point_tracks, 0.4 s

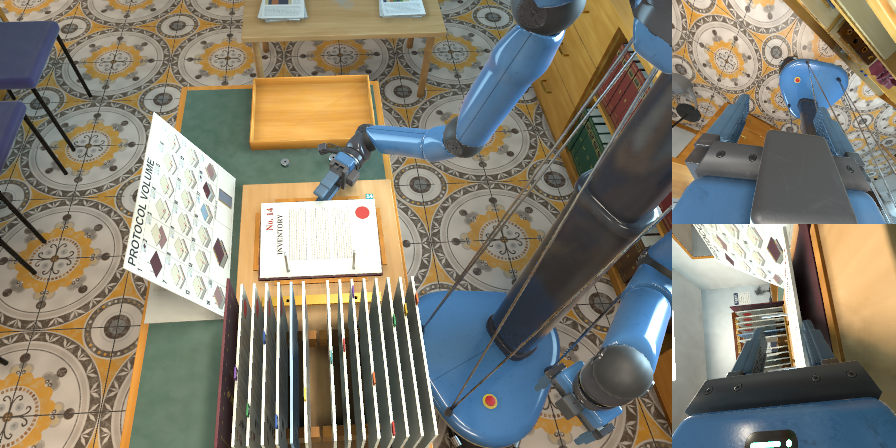R -40 -68 1300, -57 75 -33, -2 39 92, 52. L 410 337 907, -1 56 83, -48 -73 49, 94. Base. Camera 1105, 1 -56 -83
0: (345.7, 163.6, 1.339)
1: (319.4, 190.4, 1.267)
2: (319.7, 202.6, 1.333)
10: (590.5, 390.8, 0.808)
11: (540.6, 381.5, 0.935)
12: (584.7, 439.1, 0.880)
base: (0.000, 0.000, 0.000)

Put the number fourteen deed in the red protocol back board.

0: (344.9, 155.1, 1.353)
1: (318.9, 181.2, 1.280)
2: (319.2, 193.7, 1.346)
10: (590.6, 390.8, 0.808)
11: (540.6, 381.5, 0.935)
12: (584.7, 439.1, 0.879)
